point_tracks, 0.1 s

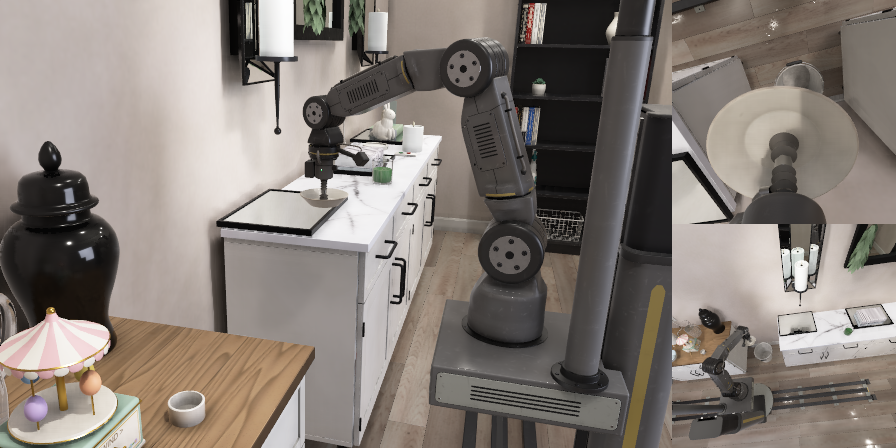R -27 -51 1333, -2 96 29, -26 28 -92, 0. Base. Camera 525, 2 -96 -29
0: (323.4, 147.0, 1.298)
1: (324.0, 199.1, 1.342)
2: (321.5, 201.3, 1.324)
base: (0.000, 0.000, 0.000)

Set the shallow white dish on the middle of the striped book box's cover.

0: (323.5, 146.8, 1.298)
1: (324.1, 199.0, 1.342)
2: (321.6, 201.1, 1.324)
base: (0.000, -0.065, 0.000)
